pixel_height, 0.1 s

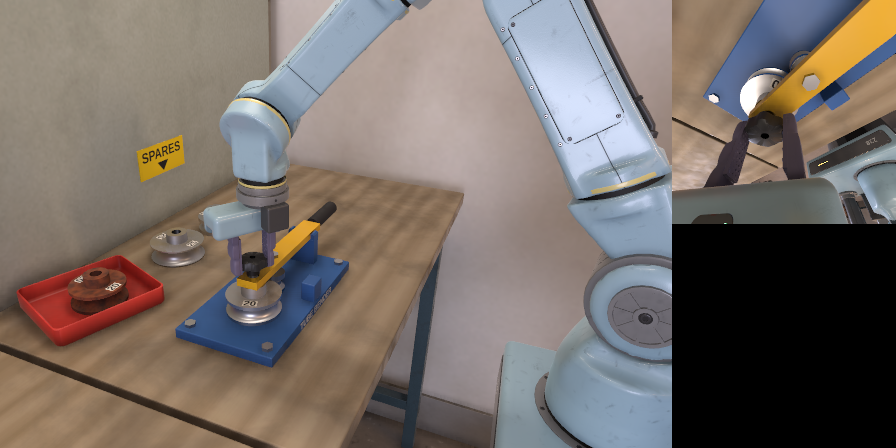R -87 349 629, 0 100 1, 82 -1 58, 37. Base. Camera 446, 2 42 91, 100 -4 0

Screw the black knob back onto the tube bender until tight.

R265258097500529500463 B500500500
